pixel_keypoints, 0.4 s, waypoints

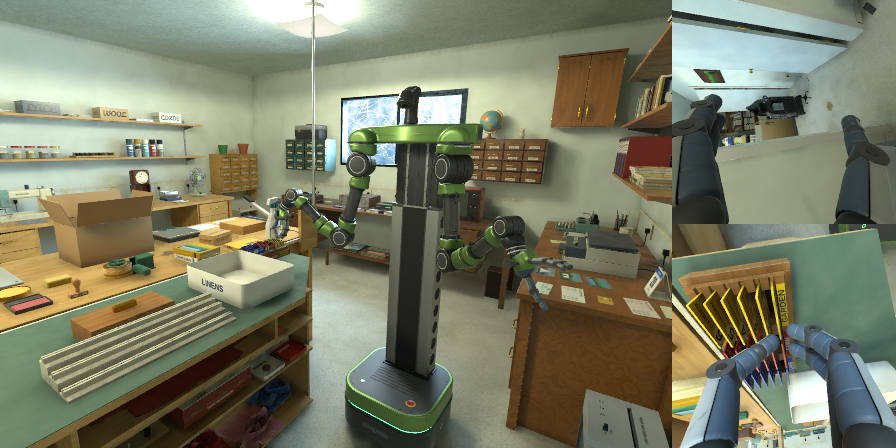R -305 63 1887, -11 99 -5, 82 6 -58, 9, tips 0 -14 145, 12 12 147, -12 12 146. L 630 182 1014, 29 50 -82, -10 86 49, 126, tips 0 75 145, 12 -74 147, -12 -74 147. Base. Camera 587, 1 -98 -22

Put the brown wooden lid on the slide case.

R429485417423520418429521411t500491500i500510500m500509500 L685556500
